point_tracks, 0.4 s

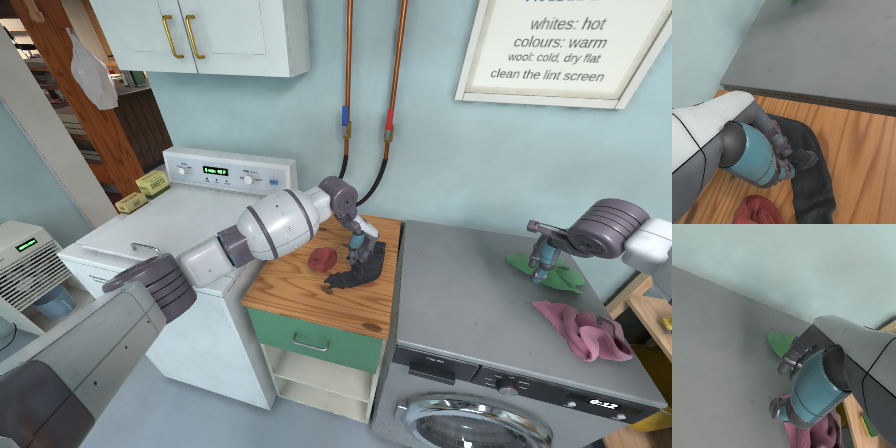R 529 121 687, -1 80 60, 55 -50 67, 36, tips 21 30 153, 30 86 154, 6 86 154. L 65 110 837, -20 85 48, -82 12 -55, 0, tips 21 -47 154, 30 -68 155, 5 -64 155. Base. Head 9 37. Camera 1521, 0 -80 -61
0: (559.9, 233.5, 0.616)
1: (535.8, 275.7, 0.669)
2: (536.6, 262.6, 0.706)
3: (0.021, 0.030, 0.153)
4: (0.030, 0.086, 0.154)
5: (0.006, 0.086, 0.154)
10: (365.0, 225.8, 0.779)
11: (352.8, 258.1, 0.831)
12: (357.7, 256.9, 0.842)
13: (0.021, -0.047, 0.154)
14: (0.030, -0.068, 0.155)
15: (0.005, -0.064, 0.155)
base: (0.000, 0.000, 0.000)
head: (0.151, 0.650)

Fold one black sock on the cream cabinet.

0: (559.9, 233.5, 0.615)
1: (535.7, 275.7, 0.669)
2: (536.5, 262.6, 0.706)
4: (0.030, 0.087, 0.154)
5: (0.006, 0.087, 0.154)
10: (377.5, 220.2, 0.815)
11: (362.3, 253.5, 0.846)
12: (365.9, 252.8, 0.861)
13: (0.025, -0.078, 0.141)
14: (0.029, -0.050, 0.147)
15: (0.006, -0.053, 0.149)
